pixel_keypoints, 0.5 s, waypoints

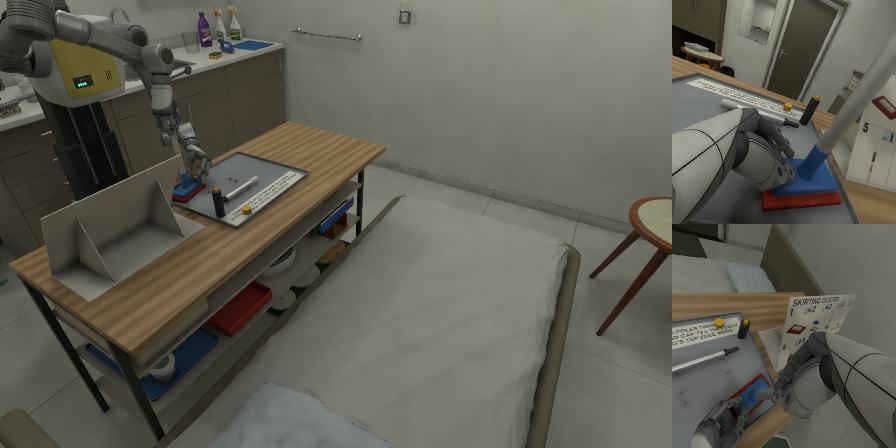R -566 -336 1399, -1 64 77, 3 77 -64, 5, tips 16 36 133, 22 46 129, 7 68 135, -11 59 132. L -560 -184 1561, -19 93 -33, -97 -13 20, 8, tips 16 -37 134, 26 -63 135, 6 -60 133, -11 -43 71. Base. Camera 1630, 0 -81 -58

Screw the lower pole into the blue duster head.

R328312500341351505337363495t498490500i505523504m500510500r500511499 L367392504353431506362433505t500500500i499499501m499492504r500501500 B500500500
